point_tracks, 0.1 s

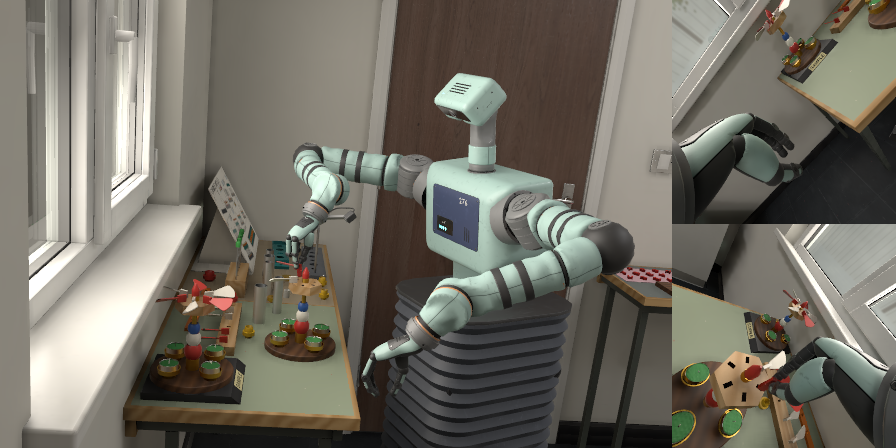R -92 95 1661, -12 97 20, -70 6 -71, 0, tips 13 31 104, 16 43 105, 5 38 52. L 88 299 1262, -9 97 23, 100 8 5, 19, tips 13 -24 105, 20 -55 105, 5 -55 105. Base. Camera 689, 9 -97 -23
0: (301.7, 213.7, 1.637)
1: (299.2, 262.6, 1.668)
2: (293.0, 263.4, 1.653)
3: (0.013, 0.031, 0.104)
4: (0.016, 0.043, 0.105)
5: (0.005, 0.038, 0.052)
10: (391.0, 326.3, 1.234)
11: (394.3, 389.3, 1.263)
12: (373.0, 387.8, 1.261)
13: (0.013, -0.024, 0.105)
14: (0.020, -0.055, 0.105)
15: (0.005, -0.055, 0.105)
base: (0.000, 0.000, 0.000)

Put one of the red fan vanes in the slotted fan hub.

0: (304.7, 214.7, 1.637)
1: (299.0, 263.4, 1.668)
2: (292.7, 263.8, 1.653)
3: (0.016, 0.042, 0.100)
4: (0.016, 0.032, 0.101)
10: (390.9, 326.4, 1.234)
11: (394.4, 389.4, 1.262)
12: (373.0, 387.9, 1.261)
14: (0.020, -0.055, 0.106)
